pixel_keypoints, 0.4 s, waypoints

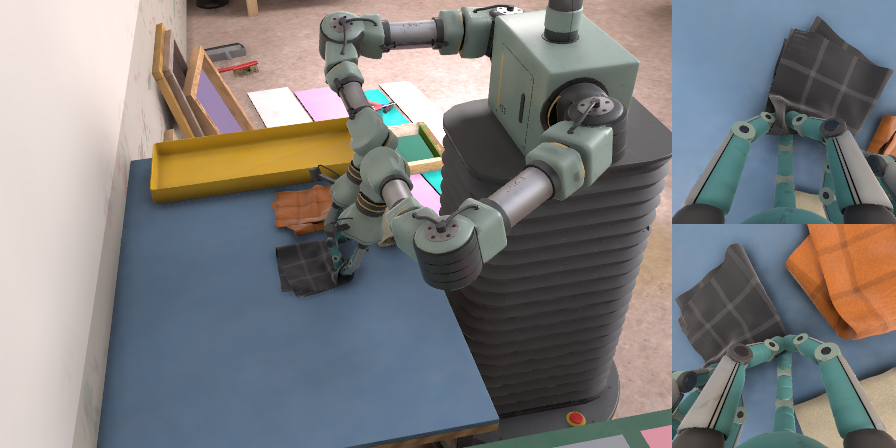R 0 23 1474, -32 78 54, 71 -18 68, 1, tips 0 -6 146, 7 2 145, -10 6 147. L 17 87 1393, -32 78 54, -90 -43 10, 2, tips 0 10 146, 5 -4 147, -10 -4 146. Base. Camera 961, -5 -78 -62

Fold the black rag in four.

R517448500497515502501514499t500507495i489496492m514492490 L527493499504559499511564500t500492495i488508490m512505492 B500500500
